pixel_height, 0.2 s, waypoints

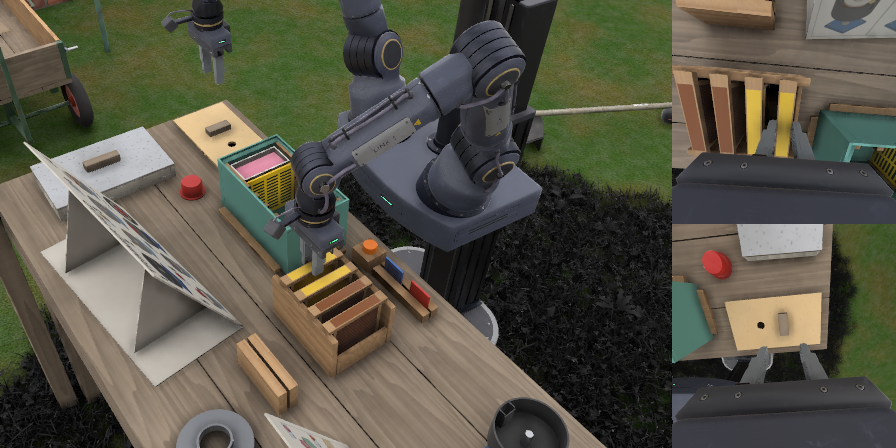R -242 866 1345, 0 100 0, -61 0 79, 45. L -1 926 826, 0 100 0, -61 0 79, 21. Base. Camera 1049, 3 71 71, 100 -4 0

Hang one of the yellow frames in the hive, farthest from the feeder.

R212072183 L311256139500500500494 B500500500
